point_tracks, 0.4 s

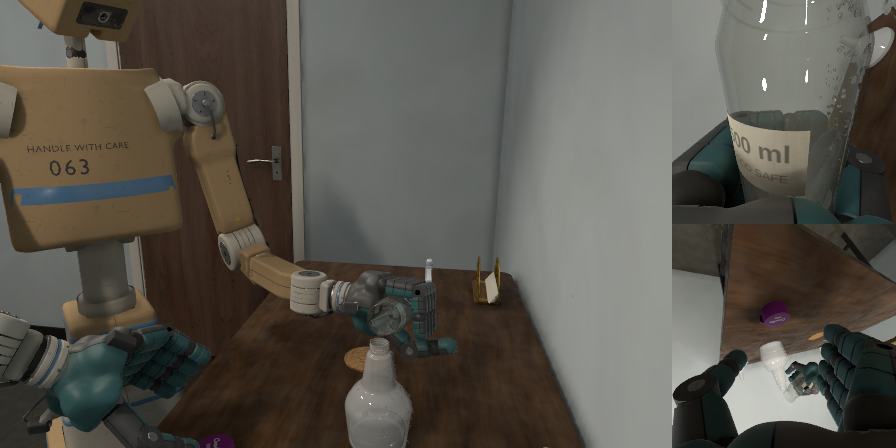R -224 261 709, 67 48 57, -29 -53 79, 109, tips 0 -69 180, 43 66 184, 14 66 184, -14 66 184, -43 66 184. L 192 159 867, 93 10 -37, -11 99 -1, 0, tips 0 54 182, 43 32 138, 14 32 138, -14 32 138, -43 32 138. Camera 547, -1 -97 -25
0: (101.3, 379.4, 0.641)
1: (181.3, 444.6, 0.658)
2: (177.6, 370.2, 0.761)
3: (0.000, -0.069, 0.180)
4: (0.043, 0.066, 0.184)
5: (0.014, 0.066, 0.184)
6: (-0.014, 0.066, 0.184)
7: (-0.043, 0.066, 0.184)
10: (378.9, 302.5, 0.911)
11: (443.6, 319.0, 0.867)
12: (444.9, 307.7, 0.867)
13: (0.000, 0.054, 0.182)
14: (0.043, 0.032, 0.138)
15: (0.014, 0.032, 0.138)
16: (-0.014, 0.032, 0.138)
17: (-0.043, 0.032, 0.138)

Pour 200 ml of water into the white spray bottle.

0: (101.3, 379.4, 0.641)
1: (181.3, 445.0, 0.658)
2: (177.6, 370.0, 0.761)
5: (0.014, 0.065, 0.183)
6: (-0.014, 0.065, 0.183)
10: (379.1, 298.6, 0.918)
11: (443.2, 314.9, 0.871)
12: (444.6, 303.6, 0.873)
13: (0.000, 0.053, 0.182)
14: (0.043, 0.034, 0.136)
15: (0.014, 0.034, 0.136)
16: (-0.014, 0.034, 0.136)
17: (-0.043, 0.033, 0.137)
